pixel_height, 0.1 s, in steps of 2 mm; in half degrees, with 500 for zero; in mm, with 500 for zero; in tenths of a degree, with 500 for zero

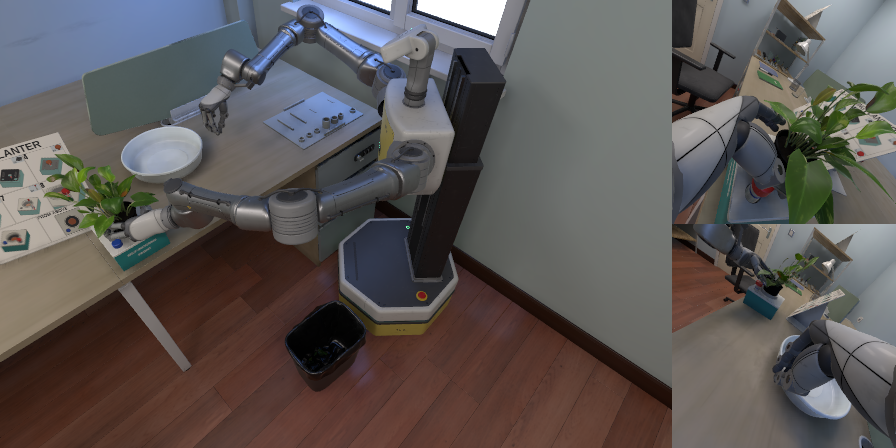R -411 793 1134, -7 98 -16, -71 -16 -69, 0, tips 17 43 133, 25 54 135, 7 54 134, -11 45 65. L -587 798 722, -75 36 56, 60 0 80, 97, tips 10 5 134, 26 -110 136, 7 -106 135, -11 -43 71. Base. Camera 1681, 1 75 66, 100 -1 0

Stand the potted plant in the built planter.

R216129444500500500501t500501499i500499500m500500500r500500500 L129219445500501500499t500500500i500501500m500500500r500500500 B500500500
